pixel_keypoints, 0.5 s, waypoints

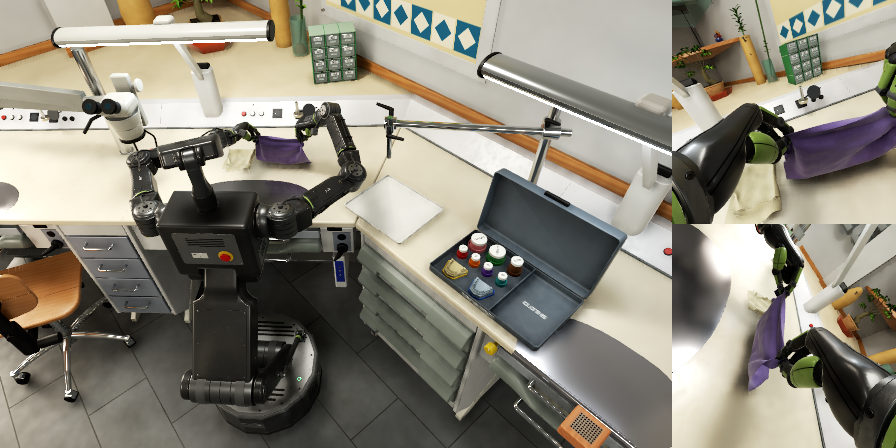R -130 -350 1877, -4 54 84, -91 -37 19, 0, tips 17 56 118, 25 58 126, 5 44 120, -10 43 56, -22 42 51. L -338 -358 1897, 50 31 81, -3 94 -35, 0, tips 19 -54 119, 30 -55 126, 5 -42 119, -10 -43 56, -22 -42 51. Base. Camera 1235, -6 -70 -71

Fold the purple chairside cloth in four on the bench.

R470357505470392500466390500t503517489i495481492m500495497r500500500l501499501 L401370500420393500420386500t501481488i489518491m500505497r500500500l501501501 B500500500
